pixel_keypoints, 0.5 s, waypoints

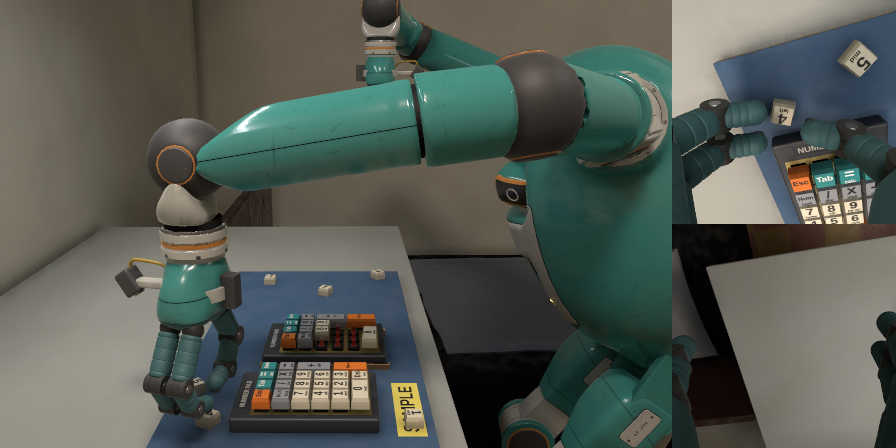R 86 -176 1196, 1 97 25, -12 25 -96, 126, tips 0 -75 146, 12 74 147, -12 74 147. L -127 171 592, 1 97 24, 33 -23 92, 21, tips 0 20 130, 12 -19 131, -12 -18 130. Camera 349, -1 -97 -25

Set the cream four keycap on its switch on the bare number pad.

R543271500 L363609506382764508358801502t500501500i500500500m500500500
